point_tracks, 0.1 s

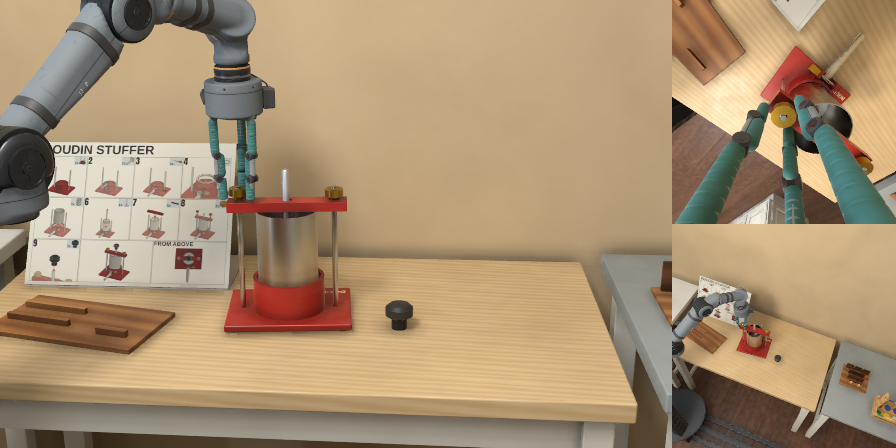R -174 -62 1728, 2 95 31, 17 -31 94, 41. Base. Camera 723, -1 -95 -31
0: (234.2, 122.9, 1.691)
1: (233.2, 193.4, 1.700)
2: (242.2, 183.9, 1.757)
base: (0.000, 0.000, 0.000)

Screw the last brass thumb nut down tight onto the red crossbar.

0: (234.8, 122.9, 1.691)
1: (241.4, 193.2, 1.701)
2: (234.3, 184.1, 1.756)
